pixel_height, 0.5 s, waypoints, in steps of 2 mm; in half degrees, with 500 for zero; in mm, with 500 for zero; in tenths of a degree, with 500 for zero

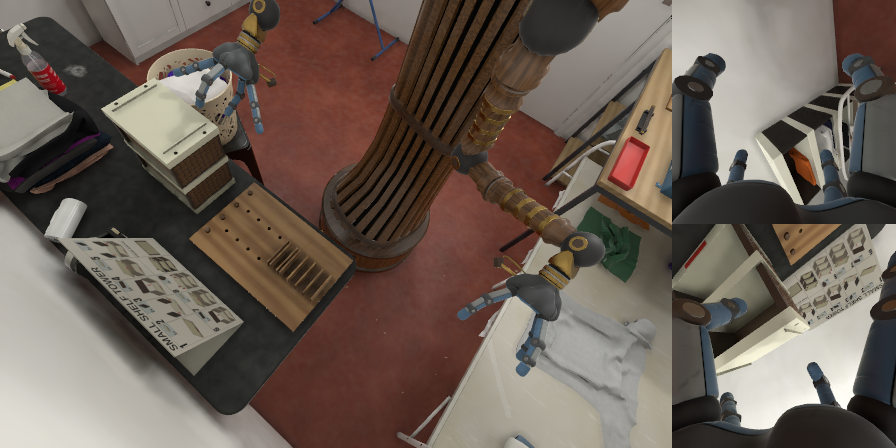R -271 733 713, -49 61 -62, -25 -78 -57, 130, tips 0 -79 179, 146 0 157, 0 70 179, -146 0 158. L 475 802 106, -56 57 -60, -4 71 71, 195, tips 0 110 179, 110 0 179, 0 -110 179, -110 0 179. Base. Camera 1803, 9 90 44, 99 -10 0

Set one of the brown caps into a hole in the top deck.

R224116544520528454460t500520500i500500500m500476500r500500500 L493334500500500500500m500500500 B500500500
